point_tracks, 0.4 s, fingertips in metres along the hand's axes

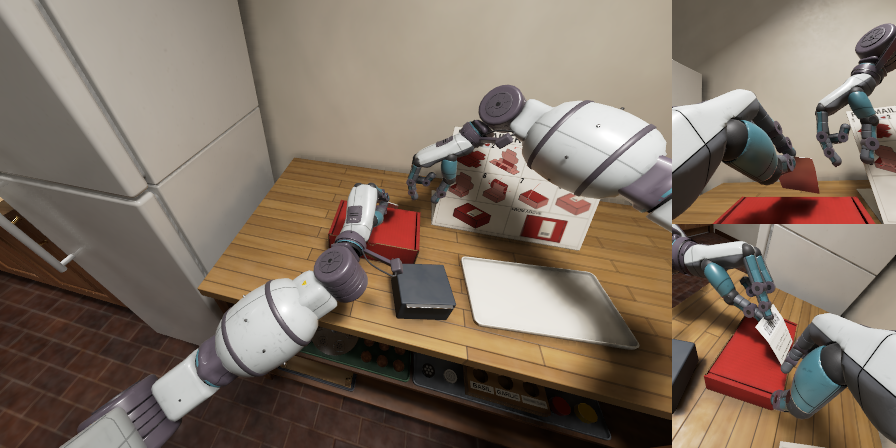R 241 -78 700, -2 81 58, -94 -21 26, 17, tips 21 32 153, 23 84 155, 9 55 93. L 115 -60 658, 48 -18 86, 17 98 11, 0, tips 25 -48 152, 32 -61 155, 9 -56 79. Base. Head -2 44. Camera 593, 0 -71 -70
0: (435.2, 151.0, 0.630)
1: (431.3, 195.5, 0.695)
2: (417.2, 193.0, 0.705)
3 thumb: (0.021, 0.032, 0.153)
4 index: (0.023, 0.084, 0.155)
5 middle: (0.009, 0.055, 0.093)
10: (361.7, 205.3, 0.555)
11: (380.6, 203.5, 0.659)
12: (379.5, 195.7, 0.657)
13 thumb: (0.025, -0.048, 0.152)
14 index: (0.032, -0.061, 0.155)
15 middle: (0.009, -0.056, 0.079)
base: (0.000, 0.000, 0.000)
head: (-0.029, 0.776)

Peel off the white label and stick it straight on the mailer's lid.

0: (435.1, 150.9, 0.630)
1: (431.2, 195.4, 0.695)
2: (417.1, 192.9, 0.705)
5 middle: (0.008, 0.055, 0.092)
10: (364.7, 211.7, 0.557)
11: (380.6, 207.6, 0.664)
12: (378.4, 199.9, 0.662)
13 thumb: (0.029, -0.065, 0.146)
14 index: (0.028, -0.046, 0.148)
